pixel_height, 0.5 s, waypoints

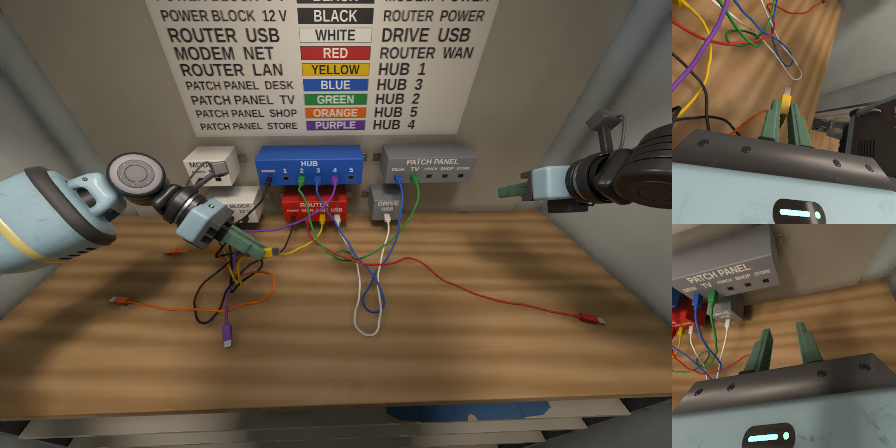R 350 254 399, -8 64 77, 100 1 9, 34. L -144 323 307, 76 64 -11, 21 -41 -89, 12. Base. Head 0 40. Camera 476, 0 64 76, 100 0 0

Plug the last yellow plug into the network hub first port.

R515191223 L263228178458447479488
